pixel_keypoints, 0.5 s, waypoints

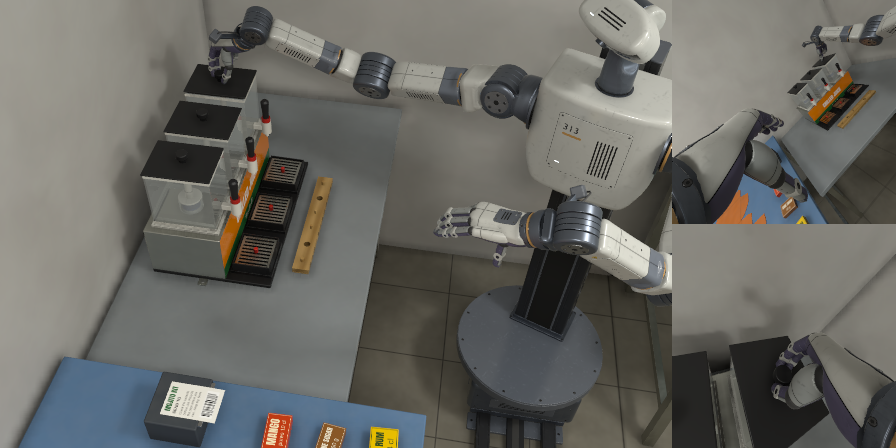R -308 -396 1972, -21 75 63, -59 -61 53, 22, tips 14 27 124, 23 65 125, 7 64 125, -10 43 56, -22 42 51. L 246 32 1347, -31 50 81, 80 60 -7, 96, tips 15 12 123, 21 -106 124, 4 -106 125, -13 -107 122, -28 -104 102. Base. Camera 1527, 1 -68 -73

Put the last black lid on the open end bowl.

R389219502389287501380273503t500498500i500502500m500502500r501499501l500500500 L666474500659554500608496500 B499500500
